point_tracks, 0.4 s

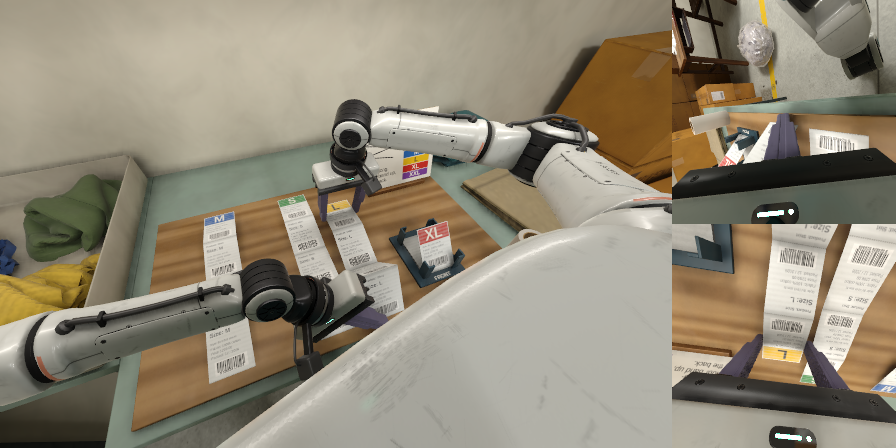R 9 -33 627, -7 50 86, -94 26 -23, 77. L 86 187 470, 67 41 62, -70 63 34, 0. Camera 504, 0 -66 -76
0: (343.3, 179.3, 0.523)
1: (356.1, 205.3, 0.638)
2: (320.5, 214.8, 0.616)
10: (338.5, 309.2, 0.396)
11: (376.2, 323.6, 0.473)
12: (384.1, 318.4, 0.467)

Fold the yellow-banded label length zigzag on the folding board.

0: (355.1, 177.6, 0.454)
1: (366.7, 207.6, 0.568)
2: (328.0, 218.1, 0.546)
10: (334.1, 296.8, 0.406)
11: (365.2, 298.9, 0.503)
12: (372.6, 293.7, 0.496)
